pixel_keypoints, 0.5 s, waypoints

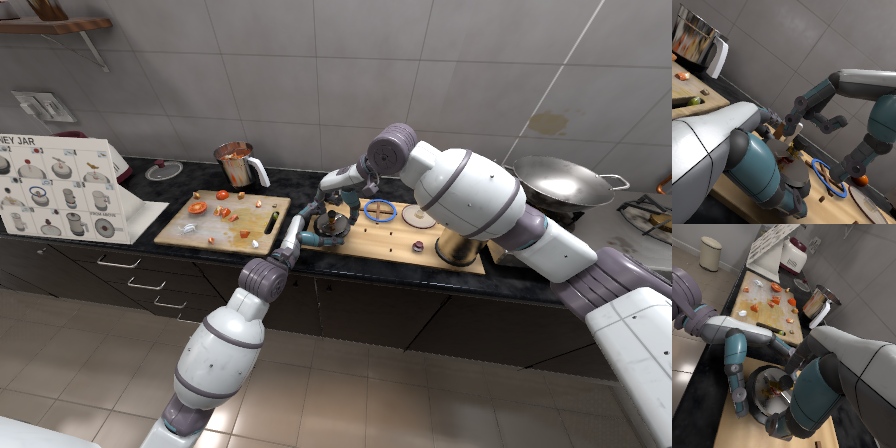R 3 -29 644, 0 68 73, -87 -36 34, 48, tips 21 11 153, 21 104 154, 9 54 93. L -17 10 683, 86 -9 51, 39 76 -52, 119, tips 23 -2 155, 38 -152 142, 7 -131 154. Base. Head 10 47. Camera 546, 0 -68 -73

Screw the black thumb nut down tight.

R511432503518489506501478500t500500500i500499501m500500500 L456509501501528507486482496t498474500i500500500m500524501 B500500500
